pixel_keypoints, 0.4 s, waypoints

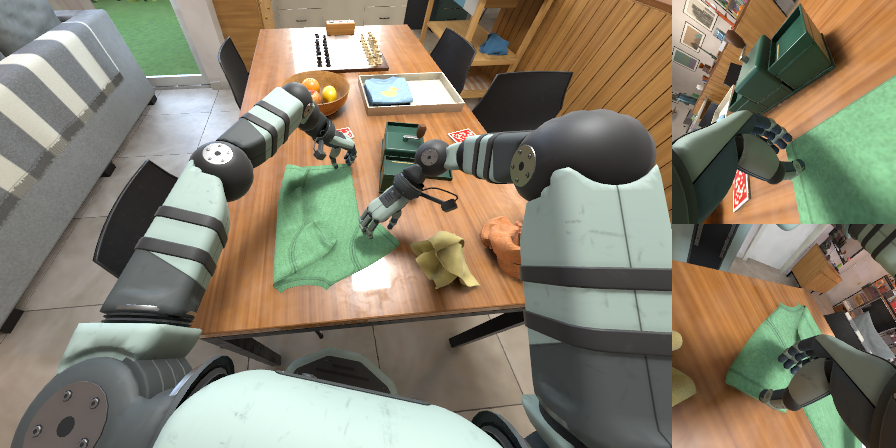R 108 14 586, 0 58 82, -91 33 -24, 44, tips 12 11 105, 18 67 105, 3 68 105, -10 67 103. L 20 -181 721, -2 54 84, -92 32 -22, 28, tips 13 -19 104, 17 -60 105, 4 -59 105, -10 -60 102. Base. Head 10 55. Camera 1271, 0 -57 -82

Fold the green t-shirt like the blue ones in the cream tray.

R550465529552506524530519525t500500500i500500500m500500500r500500500 L507367519497420516515413518t500500500i500500500m500499500r500500500 B500500500
